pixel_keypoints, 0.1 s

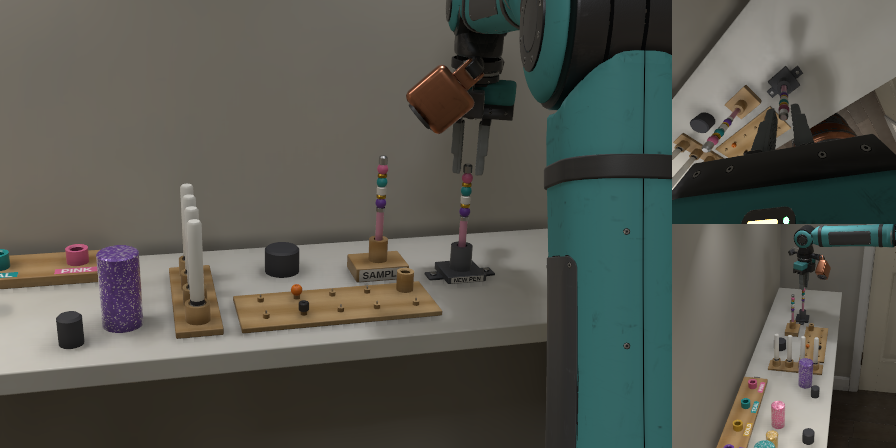R 189 -85 1182, -2 94 34, 97 10 -21, 21. Camera 1256, 2 -94 -34

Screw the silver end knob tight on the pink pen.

R637286500616409500645412500
